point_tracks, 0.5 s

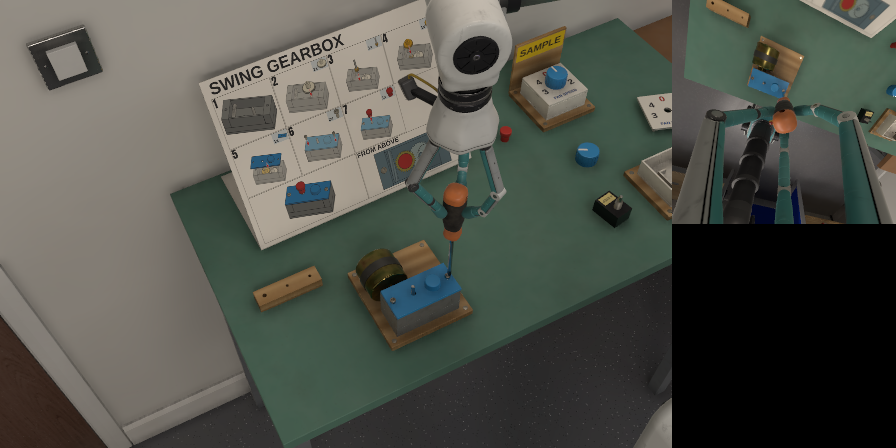R 162 -23 1023, 9 60 80, 95 -30 12, 24, tips 0 -21 198, 18 12 199, -11 7 197. Base. Camera 1055, -7 -61 -79
0: (460.4, 144.4, 0.927)
1: (441.0, 210.4, 1.020)
2: (471.9, 200.7, 1.025)
3: (0.000, -0.021, 0.198)
4: (0.018, 0.012, 0.199)
5: (-0.011, 0.007, 0.197)
base: (0.000, 0.000, 0.000)

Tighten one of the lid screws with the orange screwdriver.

0: (463.0, 139.5, 0.931)
1: (459.0, 209.3, 1.018)
2: (454.4, 192.0, 1.036)
3: (0.001, 0.005, 0.189)
4: (-0.016, -0.013, 0.181)
5: (0.010, -0.008, 0.187)
